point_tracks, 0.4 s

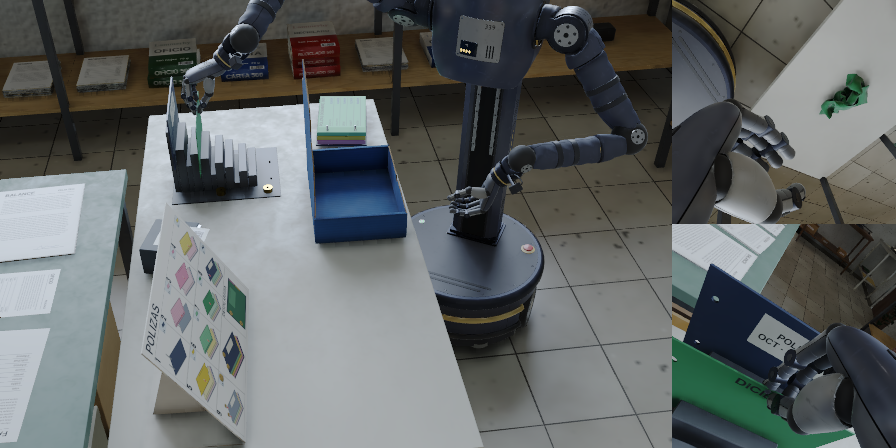R -361 -301 2058, -15 84 52, -98 -8 -17, 0, tips 16 41 124, 27 52 125, 4 53 125, -13 54 122, -26 51 110. L 322 -56 2171, -97 12 21, -23 -78 -59, 24, tips 15 -28 124, 21 -66 125, 4 -66 125, -12 -67 122, -28 -69 109. Base. Camera 2046, -2 -78 -62
0: (199.2, 63.6, 1.996)
1: (200.1, 107.6, 2.060)
2: (192.3, 106.8, 2.057)
3: (0.016, 0.041, 0.124)
4: (0.027, 0.052, 0.125)
5: (0.004, 0.053, 0.125)
6: (-0.013, 0.054, 0.122)
7: (-0.026, 0.051, 0.110)
10: (496.8, 197.0, 2.146)
11: (451.3, 196.3, 2.158)
12: (453.6, 209.0, 2.184)
13: (0.015, -0.028, 0.124)
14: (0.021, -0.066, 0.125)
15: (0.004, -0.066, 0.125)
16: (-0.012, -0.067, 0.122)
17: (-0.028, -0.069, 0.109)
base: (0.000, 0.000, 0.000)

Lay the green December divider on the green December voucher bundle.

0: (197.1, 49.0, 1.971)
1: (199.3, 94.1, 2.035)
2: (191.3, 93.5, 2.031)
3: (0.019, 0.070, 0.109)
4: (0.019, 0.036, 0.118)
5: (0.005, 0.045, 0.121)
6: (-0.012, 0.049, 0.120)
7: (-0.027, 0.049, 0.109)
10: (497.0, 196.9, 2.146)
11: (451.5, 196.2, 2.158)
12: (453.7, 209.0, 2.184)
13: (0.015, -0.027, 0.124)
